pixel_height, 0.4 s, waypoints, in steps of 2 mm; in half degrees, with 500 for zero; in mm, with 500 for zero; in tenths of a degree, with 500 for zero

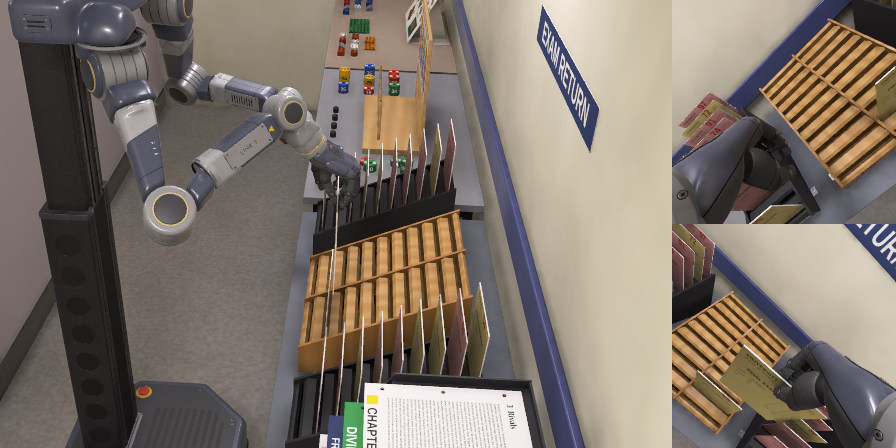R 30 857 1473, 0 100 1, 99 0 13, 0, tips 15 38 125, 22 52 126, 4 50 125, -13 48 122, -27 49 110. L 9 1029 1831, 0 100 1, -98 0 19, 14, tips 15 -33 125, 21 -62 125, 4 -61 125, -12 -62 122, -27 -64 110. Base. Camera 2014, 2 53 85, 100 -3 0

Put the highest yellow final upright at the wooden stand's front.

R380202569500500499500t499512496i499491496m500498500r500499499l500500500 L327170488500507500499t500500500i500500500m500500500r499500500l500500500 B500500500
